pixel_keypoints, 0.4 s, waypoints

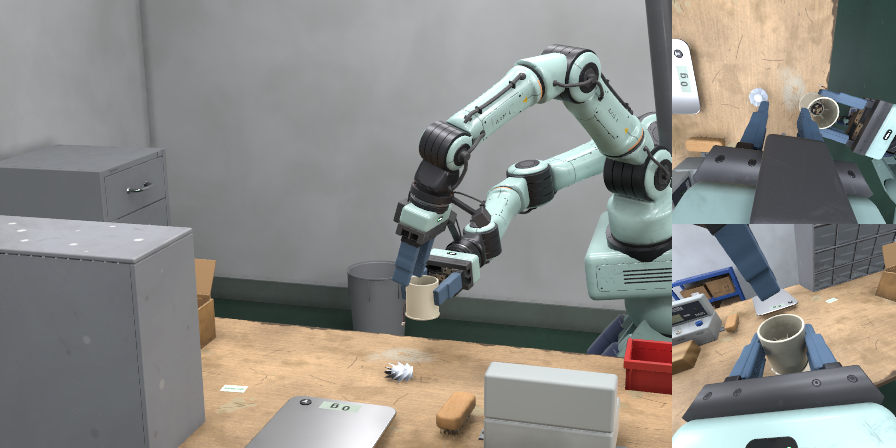R 150 118 1706, -56 39 -73, -82 -12 57, 54. L 120 79 1630, -23 90 38, 48 -23 84, 43. Camera 652, -3 -97 -25

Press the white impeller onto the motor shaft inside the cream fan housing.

R618557500601604501569596498 L562572492572663491543689481
